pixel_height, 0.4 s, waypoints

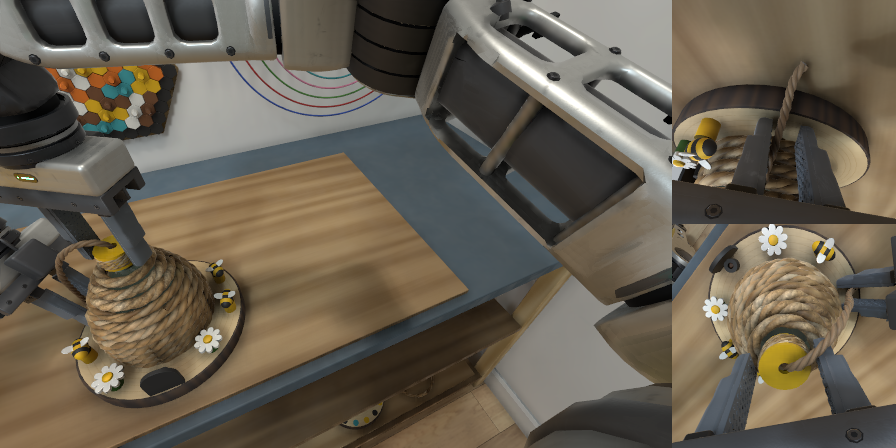R -235 244 223, 0 100 0, -99 0 16, 47. L -324 370 230, 51 86 -3, 6 0 100, 20. Base. Head -24 43. Camera 416, 0 68 73, 100 0 0

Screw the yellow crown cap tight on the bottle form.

R113247173500500500479 L098309041500500500501 B500500500 E500500
